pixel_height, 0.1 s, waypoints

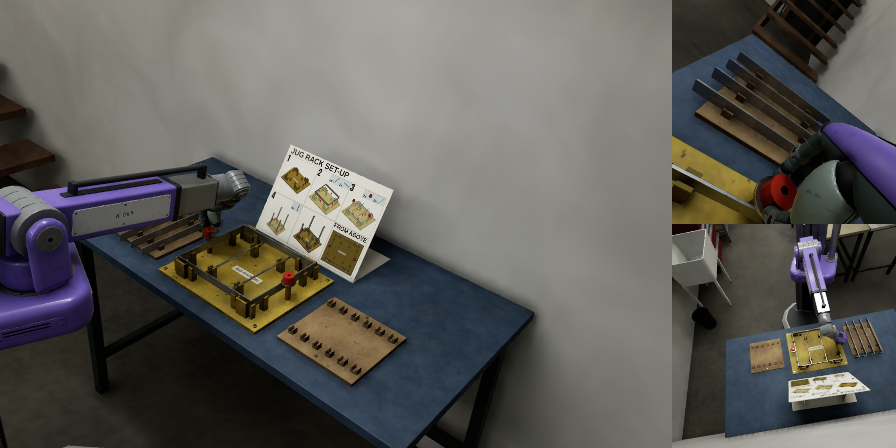R -293 1029 1661, 0 100 -1, -68 0 74, 24, tips 15 28 122, 22 67 123, 4 66 123, -12 62 119, -27 64 107. Base. Camera 1105, 4 50 86, 100 -9 0

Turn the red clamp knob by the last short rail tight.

R209230076500499500503t500499500i500502500m500502500r500502500l500502500 B500500500
